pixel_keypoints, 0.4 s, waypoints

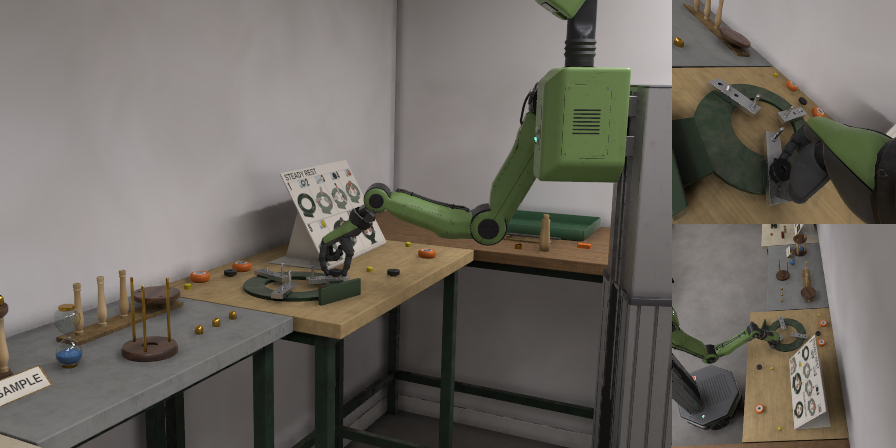R 0 122 2068, -1 98 18, -97 -5 24, 15, tips 10 27 124, 19 69 125, 6 44 69, -10 42 61. Base. Camera 537, 1 -98 -18

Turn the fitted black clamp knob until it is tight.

R499501500507569499492568500t505494500i495504500m500500500r500500499 B500500500
